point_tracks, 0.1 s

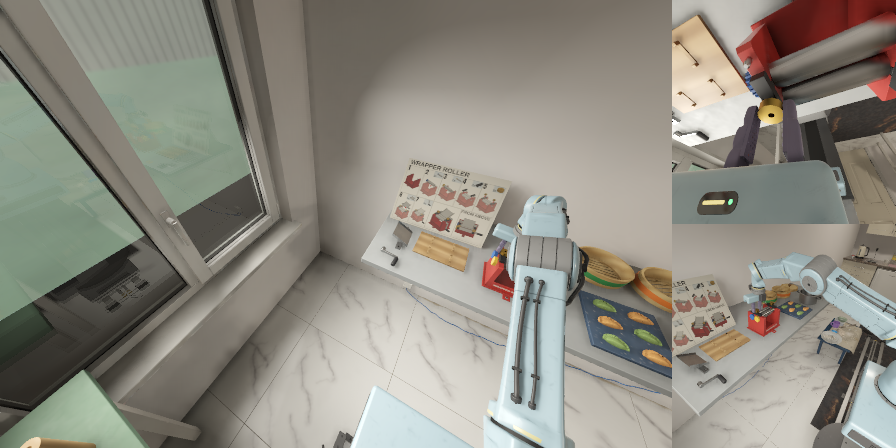R 610 101 784, 0 74 67, 77 43 -47, 27. Base. Camera 749, 0 -74 -67
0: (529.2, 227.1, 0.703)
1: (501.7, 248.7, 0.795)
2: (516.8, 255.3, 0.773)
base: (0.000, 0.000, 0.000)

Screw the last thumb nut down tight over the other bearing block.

0: (529.2, 227.0, 0.702)
1: (502.2, 248.8, 0.794)
2: (516.1, 255.0, 0.773)
